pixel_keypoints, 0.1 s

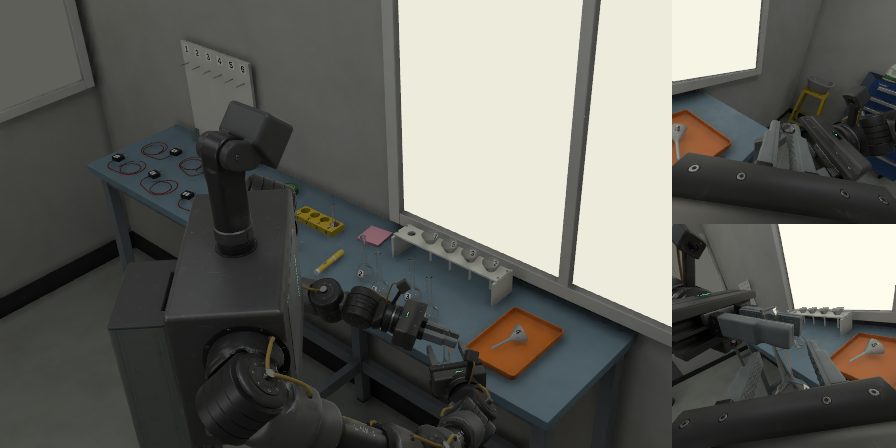R 240 274 1912, -15 -49 86, 99 -14 9, 60. L 250 246 1878, 94 31 -17, -32 53 -78, 13. Camera 1444, -7 -84 -54

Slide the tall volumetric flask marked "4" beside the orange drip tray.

R623738500 L562642500613675501616663499
